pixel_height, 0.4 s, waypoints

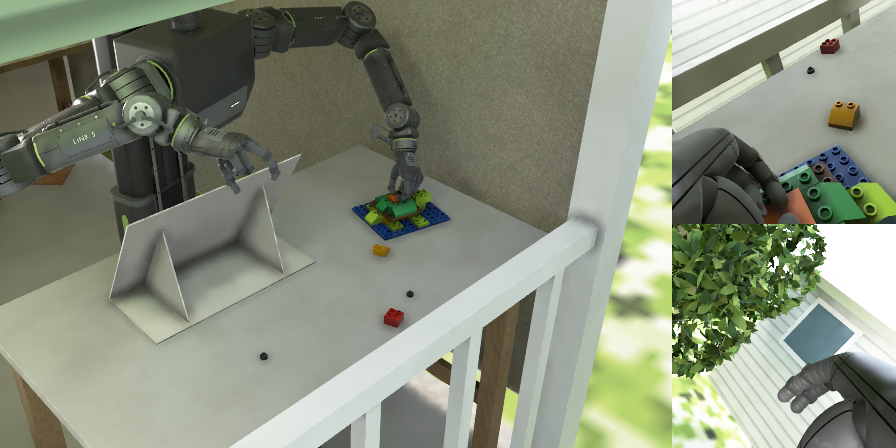R -137 663 1154, 48 87 -14, 83 -50 -24, 69, tips 13 -1 104, 20 80 105, 5 80 105, -8 34 55, -18 33 50. L 145 1023 1687, -32 93 -18, -48 0 88, 2, tips 15 -29 89, 15 -50 90, 5 -37 57, -8 -34 51, -18 -33 46. Base. Camera 1077, 0 55 84, 100 0 0

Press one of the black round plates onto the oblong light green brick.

R253179415500500500501t500500500m500500500r500500500l500500500 L397200076499500502511t499509503i498491501m500500505r500500503l500500503 B500500500
